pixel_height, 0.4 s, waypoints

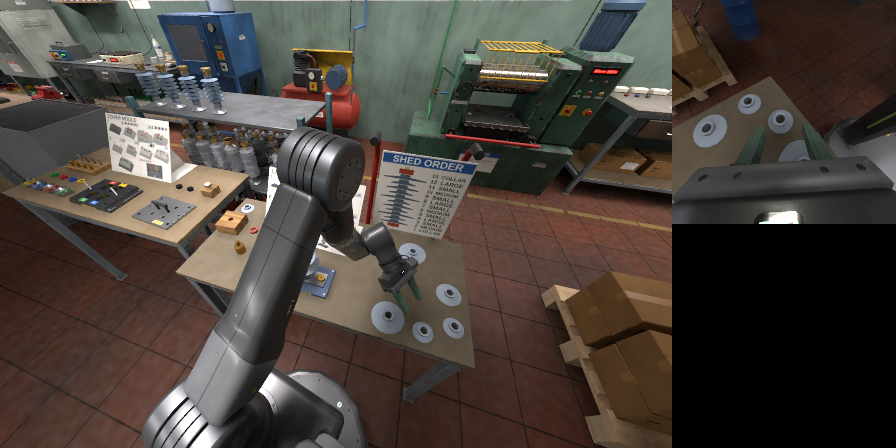R 225 639 309, 47 71 -52, -74 0 -67, 52. Base. Head -62 45. Camera 763, 0 71 71, 100 0 0

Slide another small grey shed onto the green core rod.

R429323068501494500500 B500500500
